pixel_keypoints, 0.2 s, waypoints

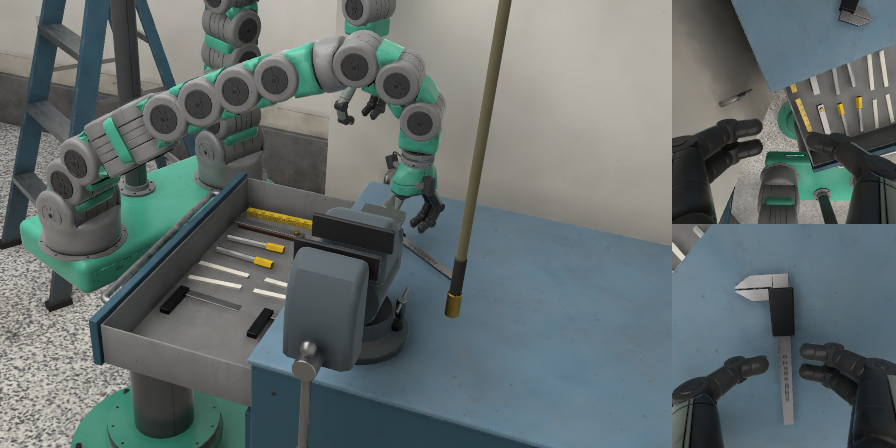R 135 16 1489, -6 86 51, 82 -25 52, 29, tips 0 -24 129, 12 23 131, -12 22 131. L 49 -213 1636, -6 86 51, -69 34 -65, 42, tips 0 30 130, 12 -29 131, -12 -29 131. Camera 917, 6 -85 -52

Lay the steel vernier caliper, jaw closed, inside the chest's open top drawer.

R578430502561519503579510501i500500500m500500500 L527261500512351499533338501t500500500i500500500m500500500
